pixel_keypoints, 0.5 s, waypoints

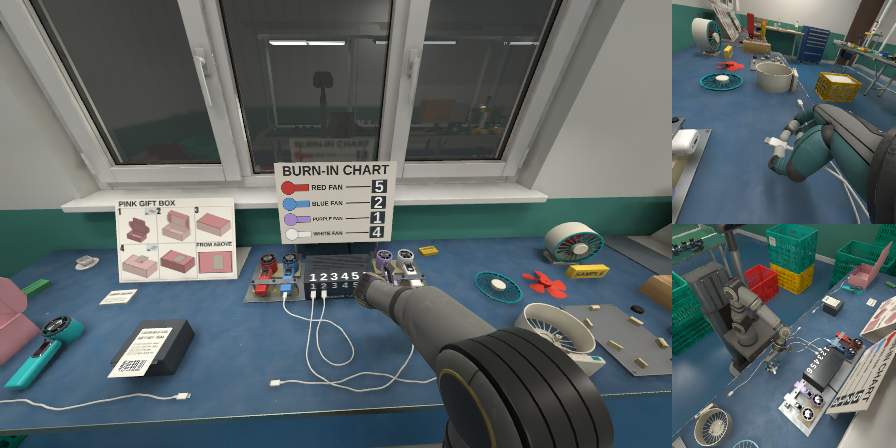R 226 241 610, 28 43 86, 88 25 -41, 2, tips 15 28 90, 16 48 92, 6 38 53. Base. Camera 617, 0 -85 -53

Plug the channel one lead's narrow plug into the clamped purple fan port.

R579619562564623556570623569t502511494i501489493m500500500 B500500500
